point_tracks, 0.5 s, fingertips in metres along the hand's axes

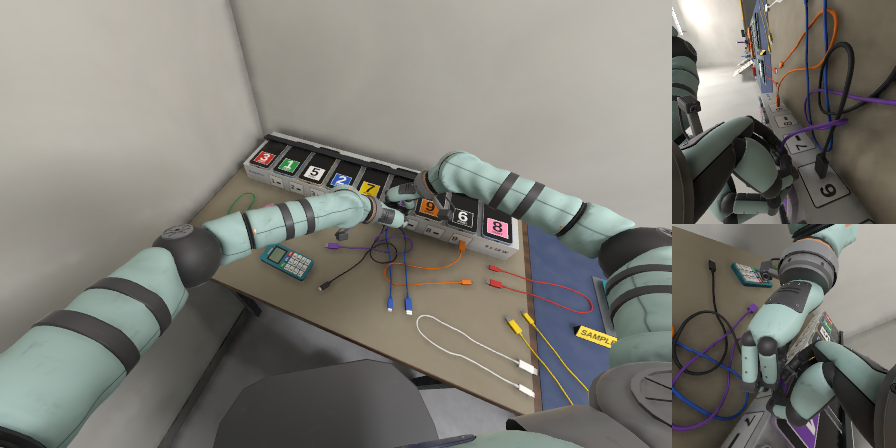R 153 -31 648, 0 51 86, -96 -25 16, 3, tips 15 26 91, 16 46 92, 6 37 53. L 153 -20 642, 29 -14 95, -93 -29 24, 0, tips 16 -33 88, 16 -46 89, 5 -38 53. Base. Head -9 46. Camera 1330, 2 -58 -81
0: (402.2, 182.2, 0.545)
1: (396.0, 212.6, 0.646)
2: (387.5, 210.5, 0.650)
3 thumb: (0.015, 0.026, 0.091)
4 index: (0.016, 0.046, 0.092)
5 middle: (0.006, 0.037, 0.053)
10: (389.0, 221.2, 0.528)
11: (388.6, 214.4, 0.644)
12: (396.0, 216.5, 0.639)
13 thumb: (0.016, -0.033, 0.088)
14 index: (0.016, -0.046, 0.089)
15 middle: (0.005, -0.038, 0.053)
base: (0.000, 0.000, 0.000)
head: (-0.149, 0.798)

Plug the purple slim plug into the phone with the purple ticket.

0: (402.3, 182.6, 0.547)
1: (395.4, 212.8, 0.648)
2: (388.1, 211.0, 0.651)
3 thumb: (0.015, 0.040, 0.084)
4 index: (0.019, 0.031, 0.082)
10: (389.4, 218.6, 0.530)
11: (388.6, 212.7, 0.647)
12: (396.0, 214.7, 0.642)
13 thumb: (0.016, -0.043, 0.084)
14 index: (0.018, -0.036, 0.084)
15 middle: (0.005, -0.037, 0.053)
